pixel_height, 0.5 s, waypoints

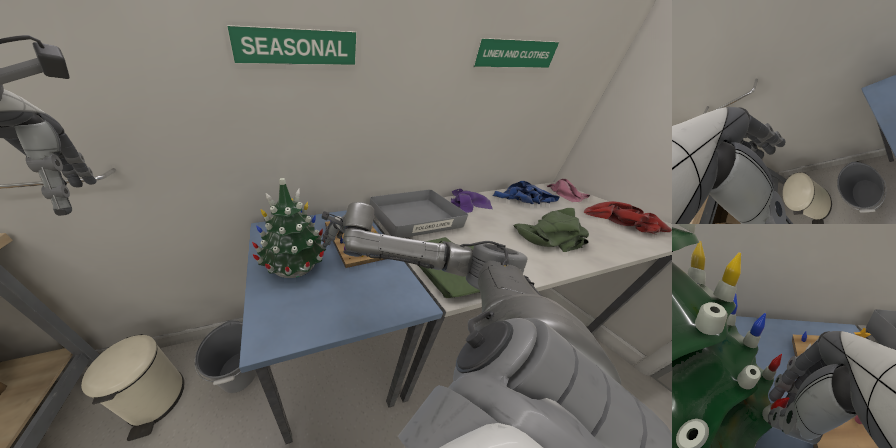R -33 500 646, -45 89 4, 8 -1 100, 5, tips 17 40 134, 26 62 135, 7 61 134, -11 47 60. L -406 147 322, 0 100 0, 61 0 -80, 104, tips 9 10 133, 25 -112 135, 6 -113 135, -11 -113 131. Base. Head -37 33. Camera 591, 0 55 84, 100 0 0

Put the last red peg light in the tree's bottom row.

R326240093500500500509t499494500i499506500m500507500r500500501 L075189444500500500500 B500500500
